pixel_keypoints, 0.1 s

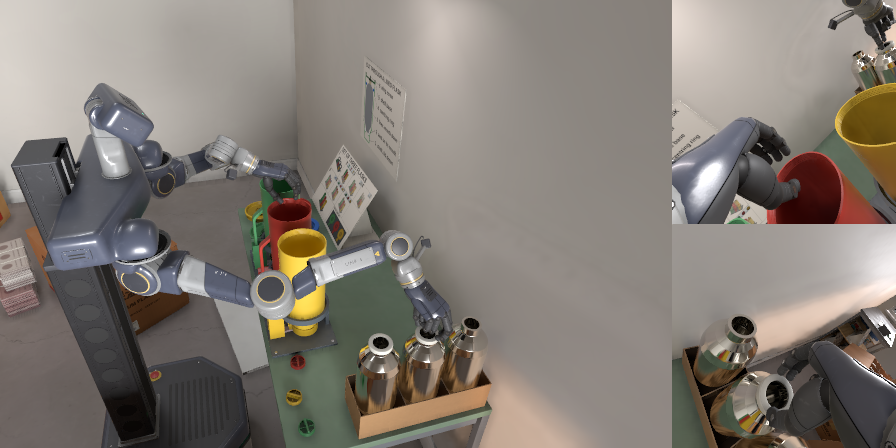R 229 255 1140, -2 82 57, 77 38 -52, 44, tips 15 18 125, 24 77 125, 6 78 125, -10 41 63, -21 40 56. L -149 -82 1423, 35 76 54, -94 28 22, 33, tips 15 -23 124, 21 -71 125, 4 -71 125, -13 -72 122, -27 -73 109. Base. Camera 1779, 2 -82 -57

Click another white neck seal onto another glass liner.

R597584487577629489603649486t500495500i500504500m500505500r500499501l500500501 L434411500442464501460454499t500500500i500500500m500500500r500500500l499500500 B500500500
